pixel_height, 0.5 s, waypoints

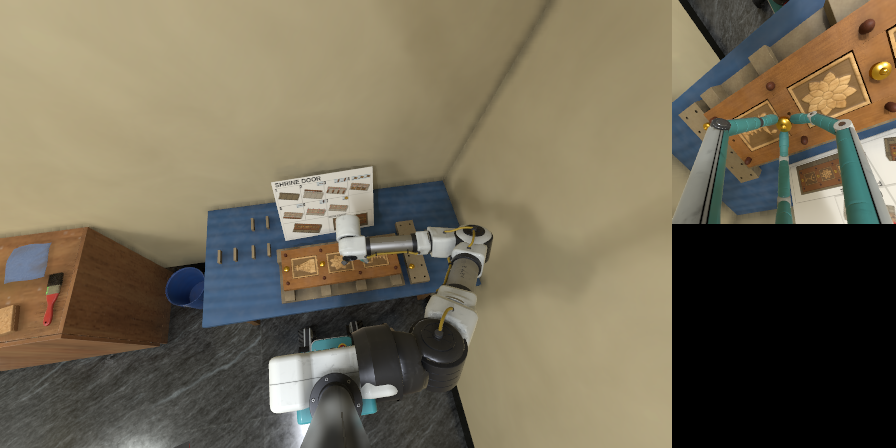R 90 1118 389, 19 98 2, -60 10 79, 21, tips 0 -17 199, 15 9 199, -14 8 200. Base. Camera 1232, 0 90 43, 100 0 0

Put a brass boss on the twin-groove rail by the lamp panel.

R357255113500500501485t500503499i495497498m504497499 B500500500
